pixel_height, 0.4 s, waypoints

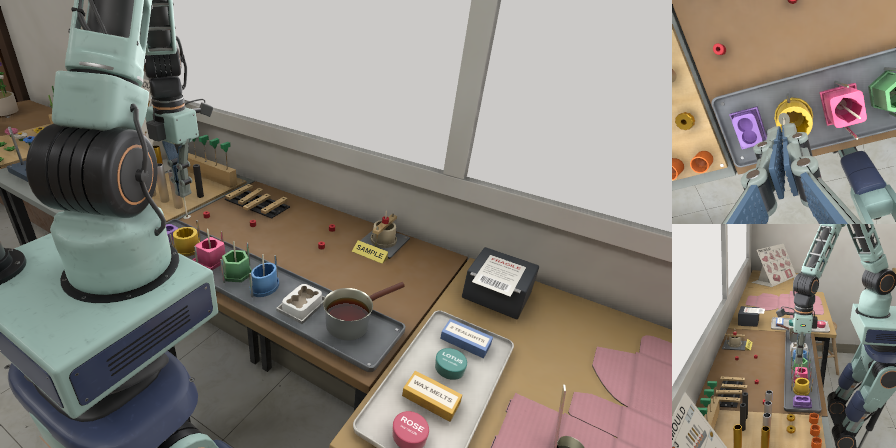R -336 476 933, 1 100 0, 83 0 -56, 1. Base. Camera 634, 1 52 86, 100 -3 0

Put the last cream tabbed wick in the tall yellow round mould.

R178198140499500500499 B500500500
